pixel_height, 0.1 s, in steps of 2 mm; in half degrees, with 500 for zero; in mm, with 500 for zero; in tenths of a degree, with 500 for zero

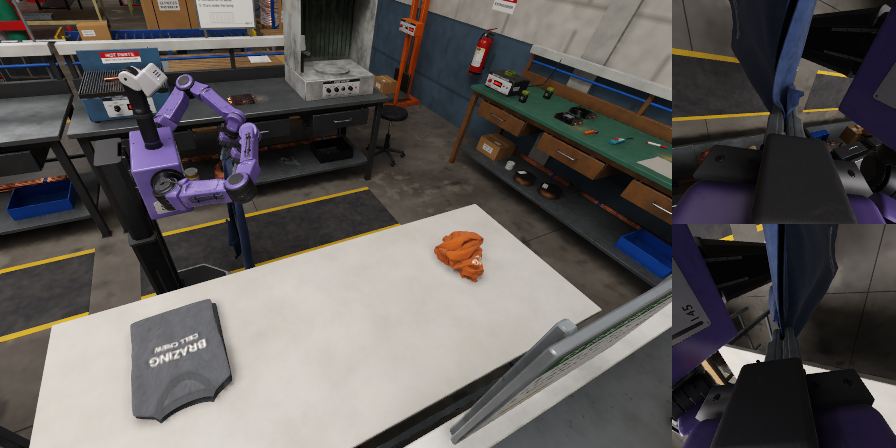R -397 840 1217, -38 91 -19, 81 43 41, 4. L -502 868 1406, -37 91 -19, -81 -42 -41, 8. Base. Camera 1909, 5 67 74, 100 -7 0

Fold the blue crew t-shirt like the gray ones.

R235175534500500500496 L223157520500500500499 B513500499
